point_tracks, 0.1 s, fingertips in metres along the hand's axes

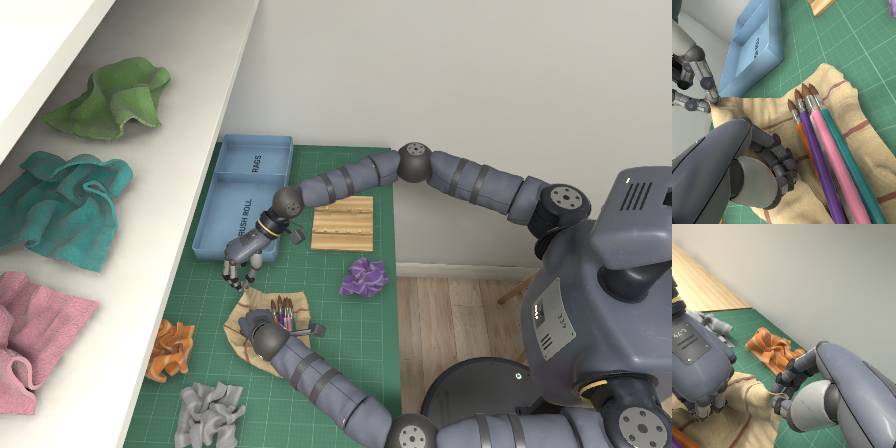R -215 141 1104, -12 86 50, -89 13 -45, 0, tips 16 42 123, 23 55 125, 6 55 124, -10 42 58, -22 41 52. L -172 275 1118, -17 66 73, 30 74 -60, 0, tips 16 -42 122, 23 -55 124, 6 -52 124, -10 -42 58, -21 -41 52. Base. Camera 1840, 0 -63 -78
0: (243.6, 240.2, 1.044)
1: (246.4, 282.8, 1.109)
2: (238.0, 284.4, 1.100)
3 thumb: (0.016, 0.042, 0.123)
4 index: (0.023, 0.055, 0.125)
5 middle: (0.006, 0.055, 0.124)
6 ring: (-0.010, 0.042, 0.058)
7 little: (-0.022, 0.041, 0.052)
10: (265.2, 313.3, 1.030)
11: (262.8, 343.9, 1.112)
12: (261.1, 336.3, 1.124)
13 thumb: (0.016, -0.042, 0.122)
14 index: (0.023, -0.055, 0.124)
15 middle: (0.006, -0.052, 0.124)
16 ring: (-0.010, -0.042, 0.058)
17 little: (-0.021, -0.041, 0.052)
base: (0.000, 0.000, 0.000)

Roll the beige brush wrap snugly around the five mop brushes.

0: (243.5, 240.2, 1.044)
1: (246.4, 282.8, 1.109)
2: (238.0, 284.4, 1.100)
3 thumb: (0.015, 0.043, 0.122)
4 index: (0.023, 0.054, 0.125)
5 middle: (0.006, 0.054, 0.124)
6 ring: (-0.011, 0.042, 0.058)
7 little: (-0.021, 0.041, 0.052)
10: (265.1, 313.1, 1.029)
11: (262.7, 343.7, 1.111)
12: (260.9, 336.1, 1.123)
14 index: (0.023, -0.054, 0.124)
17 little: (-0.021, -0.040, 0.053)
